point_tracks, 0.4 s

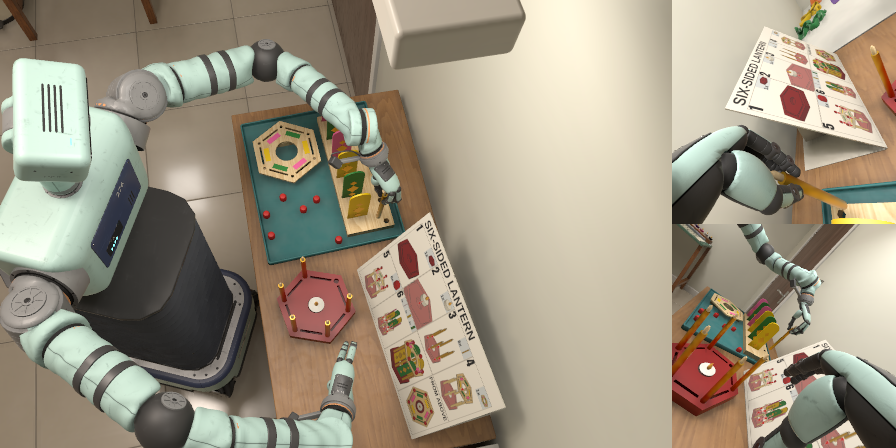R 11 295 1221, 3 7 100, 29 -96 6, 81, tips 13 -10 103, 18 89 104, 3 90 105. L 110 -63 1379, -1 39 92, -73 -63 26, 6, tips 12 -29 104, 20 -47 106, 6 -49 105. Base. Camera 1439, 2 -39 -92
0: (339.0, 378.7, 1.102)
1: (333.4, 391.9, 1.218)
2: (347.6, 344.0, 1.224)
3: (0.013, -0.010, 0.103)
4: (0.018, 0.089, 0.104)
5: (0.003, 0.090, 0.105)
10: (387.5, 171.1, 1.268)
11: (378.5, 192.1, 1.382)
12: (387.1, 199.2, 1.375)
13: (0.012, -0.029, 0.104)
14: (0.020, -0.047, 0.106)
15: (0.006, -0.049, 0.105)
base: (0.000, 0.000, 0.000)

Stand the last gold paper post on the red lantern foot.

0: (338.9, 378.8, 1.101)
1: (333.3, 391.9, 1.218)
2: (347.6, 344.0, 1.224)
10: (364.9, 212.3, 1.247)
11: (358.6, 231.0, 1.360)
12: (365.8, 237.2, 1.354)
13: (0.012, -0.032, 0.104)
14: (0.020, -0.046, 0.105)
15: (0.005, -0.048, 0.105)
